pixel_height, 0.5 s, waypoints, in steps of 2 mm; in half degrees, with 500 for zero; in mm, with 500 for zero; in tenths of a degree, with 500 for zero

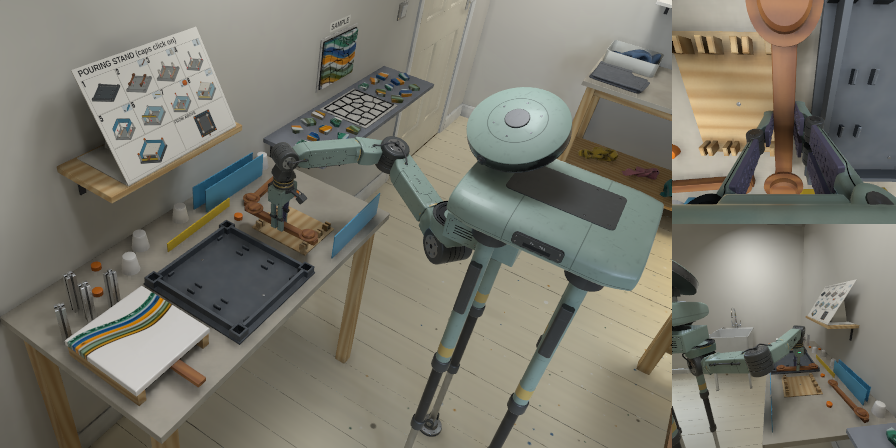R -44 1182 1477, 1 100 0, -54 0 -84, 23. Base. Camera 2085, 7 62 78, 99 -11 0

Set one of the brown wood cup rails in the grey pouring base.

R258240445500500501492 B500500500
